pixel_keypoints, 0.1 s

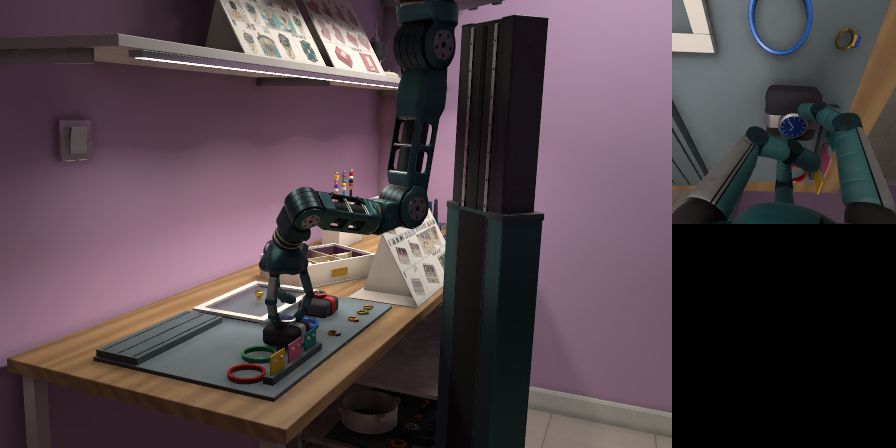R -109 187 1349, -2 99 17, 61 15 -78, 40, tips 0 30 107, 24 14 154, -24 14 154. Base. Camera 489, 2 -98 -17

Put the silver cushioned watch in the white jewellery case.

R447526497441606493453615502t500500500i481489491m519489491 B500500500
